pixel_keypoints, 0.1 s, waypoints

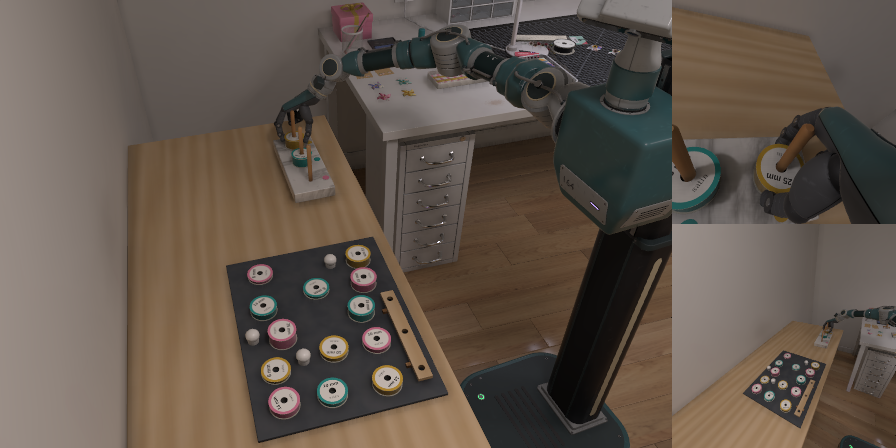R -116 -242 1678, -5 93 37, -97 -12 18, 48, tips 16 14 124, 24 77 125, 6 78 126, -10 43 56, -22 42 51. Base. Camera 948, -3 -76 -64

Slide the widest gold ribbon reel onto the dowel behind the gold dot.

R459305500470371499444368500t500499500i500501500m500501500r500499500l501500500 B500499500
